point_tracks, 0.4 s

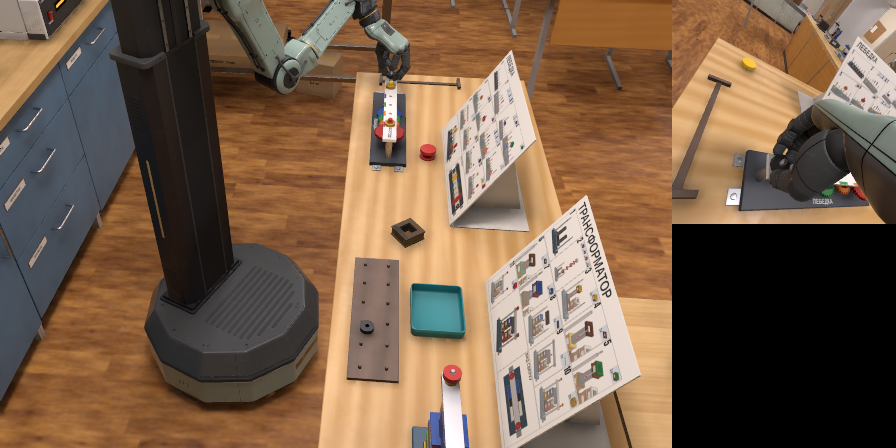R 166 -456 1959, -1 75 66, 88 32 -35, 18, tips 19 37 148, 31 74 149, 8 74 149, -13 52 67. Base. Camera 1053, 2 -75 -66
0: (393.2, 33.7, 1.879)
1: (384.5, 69.8, 1.965)
2: (396.1, 72.9, 1.952)
3: (0.019, 0.037, 0.148)
4: (0.031, 0.074, 0.149)
5: (0.008, 0.074, 0.149)
6: (-0.013, 0.052, 0.067)
base: (0.000, 0.000, 0.000)

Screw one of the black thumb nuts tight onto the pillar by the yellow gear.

0: (393.7, 33.4, 1.878)
1: (384.6, 69.3, 1.965)
2: (397.0, 72.6, 1.951)
3: (0.019, 0.036, 0.148)
4: (0.031, 0.076, 0.149)
5: (0.008, 0.074, 0.150)
6: (-0.013, 0.051, 0.067)
